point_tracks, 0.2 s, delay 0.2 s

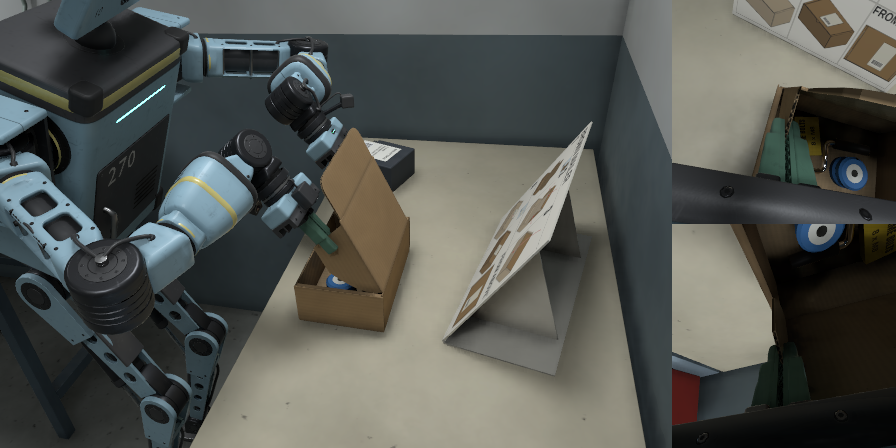R -10 35 1009, 67 70 24, 31 -56 77, 2. L 51 -96 1188, 68 68 26, -22 54 -81, 2. Base. Camera 771, -8 -83 -56
0: (280.7, 193.6, 0.980)
1: (327.4, 246.9, 1.000)
2: (331.4, 239.3, 1.017)
10: (319.3, 132.8, 1.157)
11: (359.3, 178.0, 1.179)
12: (361.3, 172.9, 1.197)
base: (0.000, 0.000, 0.000)

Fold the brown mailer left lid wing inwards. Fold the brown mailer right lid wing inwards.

0: (263.3, 212.7, 1.011)
1: (317.2, 256.9, 1.018)
2: (321.0, 249.7, 1.034)
10: (303.6, 150.2, 1.188)
11: (350.6, 186.5, 1.197)
12: (352.6, 181.8, 1.214)
